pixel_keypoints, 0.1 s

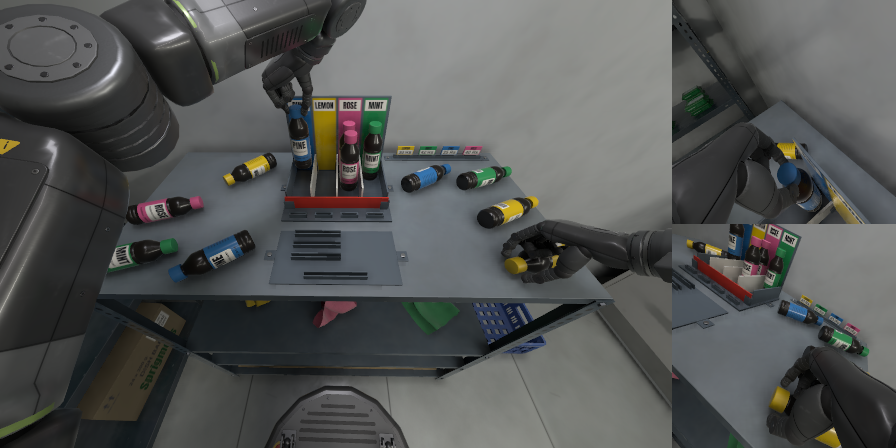R 339 74 416, -28 61 74, -26 -79 55, 23, tips 15 20 124, 15 73 126, 6 43 74, -10 40 66, -21 39 60. L -91 -254 495, 6 44 90, 97 19 -16, 13, tips 15 -27 124, 15 -65 125, 7 -45 62, -10 -43 56, -22 -42 51. Base. Head 2 40. Camera 1288, -1 -67 -74

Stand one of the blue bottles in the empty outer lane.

R752499499t500501500i500500500m500500500r500500500l499500500 L446258549464344541456342537t502484496i502515496m500500500r500500500l500500500
